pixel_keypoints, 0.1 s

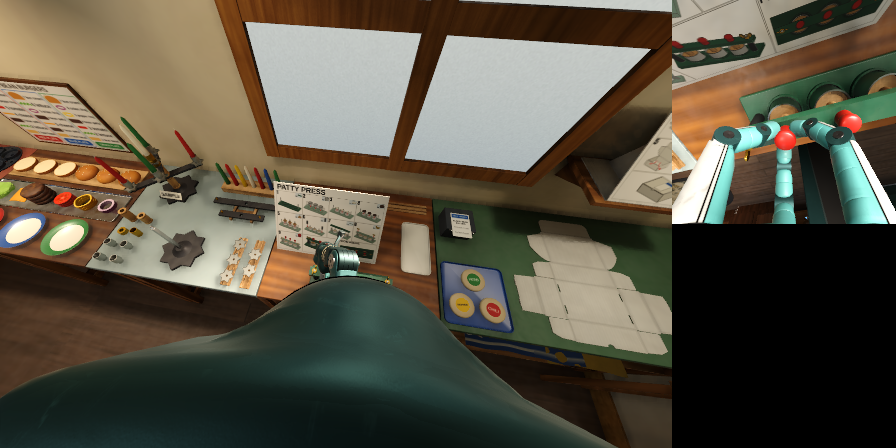R -23 164 805, -1 50 86, 56 72 -41, 16, tips 0 -14 151, 14 8 151, -15 9 151. Base. Camera 887, 0 -51 -86

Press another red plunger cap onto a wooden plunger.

R492548503491564498494570506t499507497i487495494m509494496 B500500500
